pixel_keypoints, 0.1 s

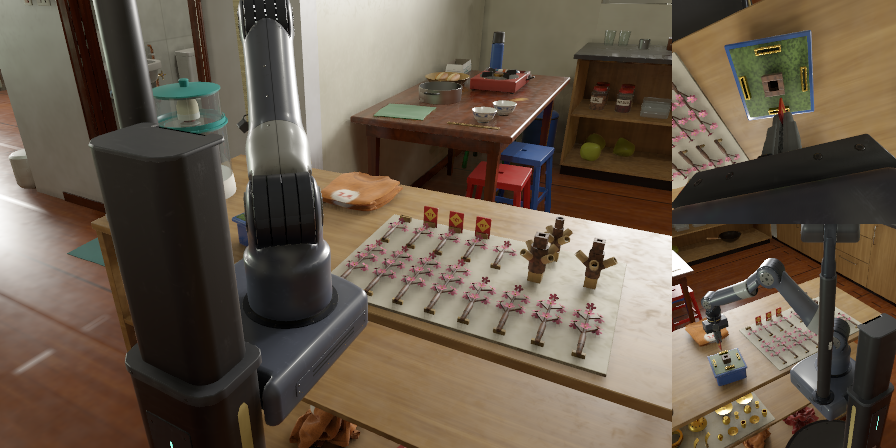R -156 -142 1399, 3 89 45, -83 -23 50, 3. Base. Camera 1449, -3 -90 -44

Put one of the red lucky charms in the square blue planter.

R423363502429429503426428501 B500500500
